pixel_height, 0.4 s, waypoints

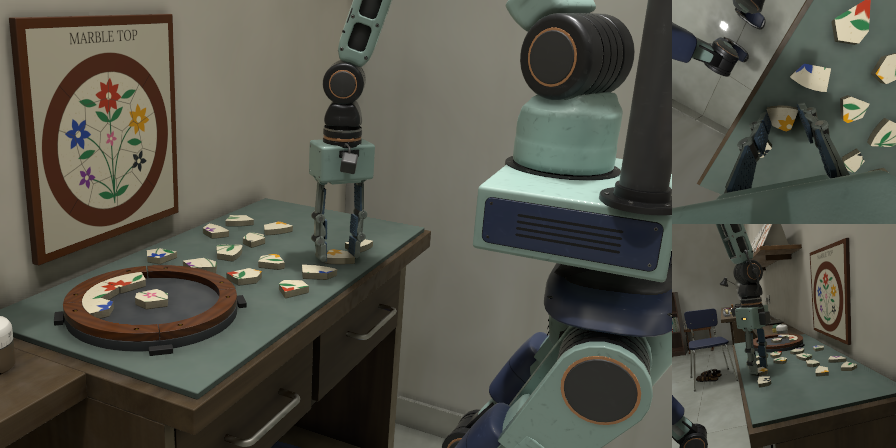R 19 427 1200, 0 100 1, -92 0 -39, 48. Base. Camera 468, 1 31 95, 100 -4 0

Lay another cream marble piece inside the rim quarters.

R337227074500503500494
